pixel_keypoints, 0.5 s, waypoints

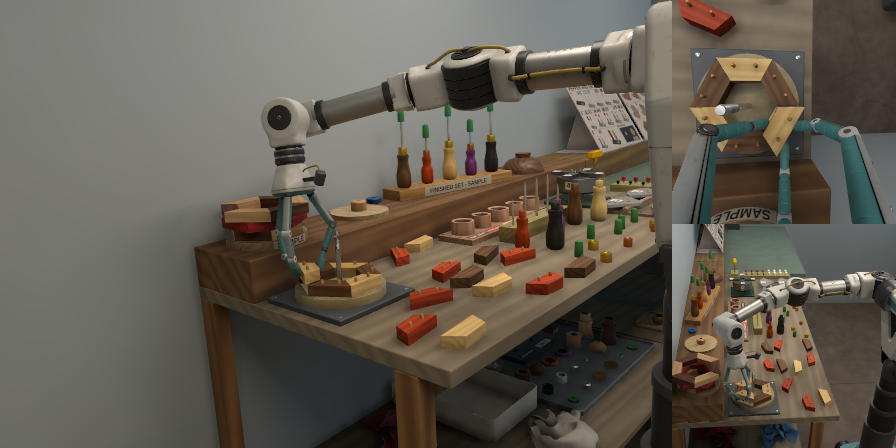R -65 87 1162, 11 99 5, -97 12 -22, 36, tips 0 -31 199, 19 11 199, -17 11 199. Base. Camera 403, -7 -97 -22

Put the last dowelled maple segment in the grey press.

R462491505479579503459584506t500509499i501494499m500493499 B500500500
